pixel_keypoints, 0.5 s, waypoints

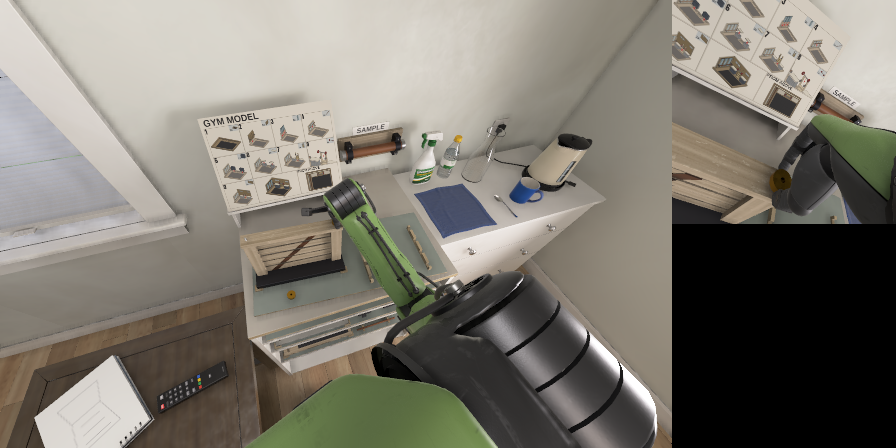R -1 -13 722, 1 61 79, -5 -79 61, 13, tips 11 27 124, 17 65 125, 7 44 76, -10 41 68. Base. Head -33 52. Camera 791, 0 -62 -79

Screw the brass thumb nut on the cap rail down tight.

R498448499499501495498484503t492499500i510503500m500500500r500500499 B500500500
